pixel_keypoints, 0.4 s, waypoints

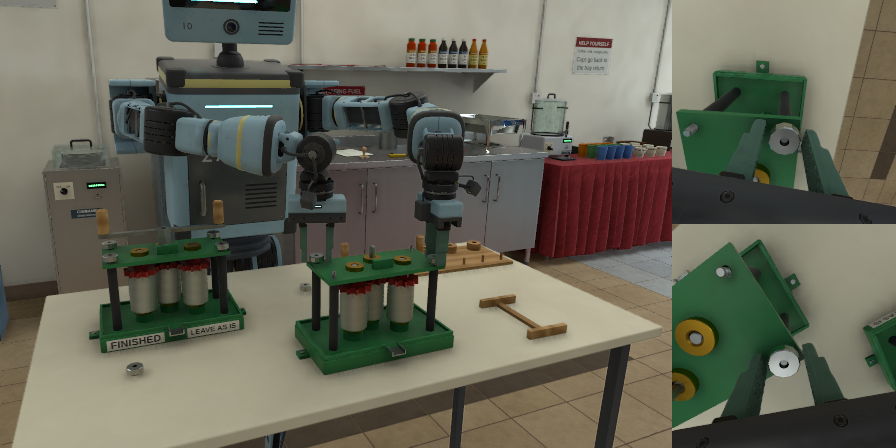R -39 63 1074, -1 96 27, -100 1 -8, 37. L 201 63 1081, -1 96 27, 25 26 -93, 37. Base. Camera 540, 1 -96 -27

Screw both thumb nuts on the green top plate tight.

R480458500490540516469549484 L602459498611550509585542489 B500500500
